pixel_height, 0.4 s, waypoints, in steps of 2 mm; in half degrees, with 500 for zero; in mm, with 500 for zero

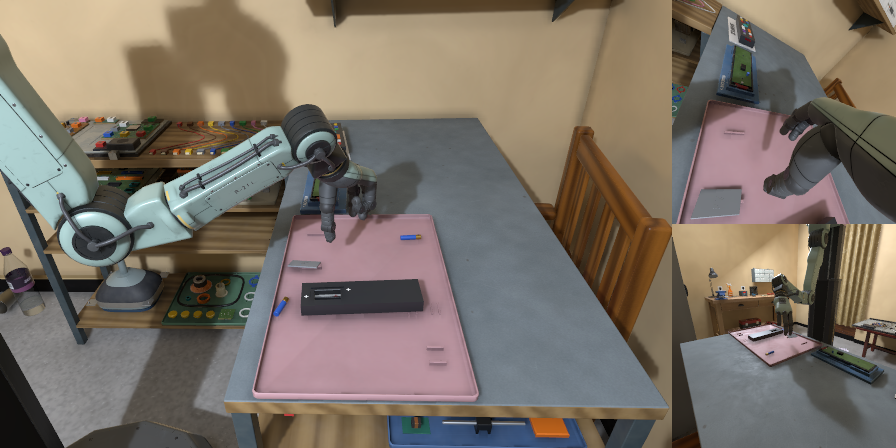R 3 479 789, -1 100 2, 57 -1 82, 78, tips 20 8 149, 31 104 150, 8 105 149, -13 49 80. Camera 1359, -2 52 85, 100 3 0

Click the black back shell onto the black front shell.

R355252440500451499501t500500500i500500500m500500500r500500500
